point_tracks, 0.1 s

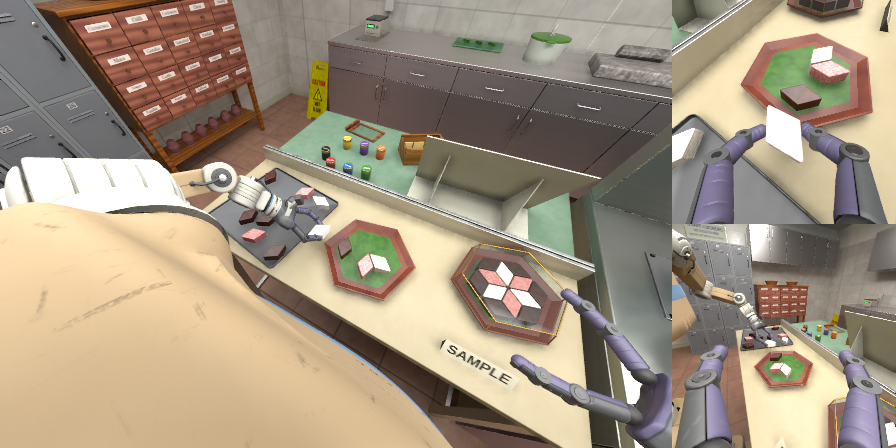R 295 144 308, -59 -59 55, 81 -45 38, 126, tips 0 -74 146, 0 74 147. L -55 19 692, 74 42 53, -1 79 -61, 36, tips 0 26 146, 0 -26 147. Base. Head 44 52. Camera 631, 0 -61 -79
0: (674.2, 422.9, 0.242)
1: (523.9, 364.9, 0.280)
2: (571.7, 297.5, 0.335)
3: (0.000, -0.074, 0.146)
4: (0.000, 0.074, 0.147)
10: (284.0, 212.0, 0.628)
11: (316.8, 236.8, 0.675)
12: (317.8, 222.2, 0.709)
13: (0.000, 0.026, 0.146)
14: (0.000, -0.026, 0.147)
base: (0.000, 0.000, 0.000)
head: (0.765, 0.909)

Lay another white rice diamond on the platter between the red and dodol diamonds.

0: (674.0, 423.0, 0.242)
1: (523.8, 365.1, 0.280)
2: (571.7, 297.5, 0.335)
10: (300.3, 216.6, 0.618)
11: (331.2, 242.5, 0.663)
12: (333.2, 231.4, 0.687)
13: (0.000, 0.021, 0.145)
14: (0.000, -0.019, 0.145)
